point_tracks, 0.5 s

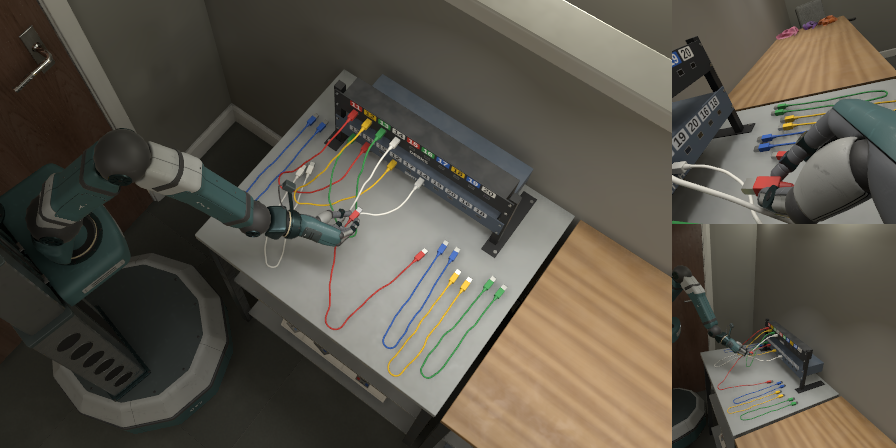R 34 -13 1690, 63 -34 70, 67 69 -27, 2, tips 16 35 124, 16 60 125, 7 45 63. Base. Camera 2480, -1 -38 -92
0: (316.0, 235.6, 1.606)
1: (346.5, 213.8, 1.693)
2: (353.1, 220.5, 1.687)
3: (0.016, 0.035, 0.124)
4: (0.016, 0.060, 0.125)
5: (0.007, 0.045, 0.063)
base: (0.000, 0.000, 0.000)

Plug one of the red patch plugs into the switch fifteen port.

0: (339.3, 197.2, 1.659)
1: (362.1, 175.5, 1.752)
2: (368.8, 180.2, 1.747)
3: (0.017, 0.049, 0.119)
4: (0.018, 0.046, 0.120)
base: (0.000, 0.000, 0.001)
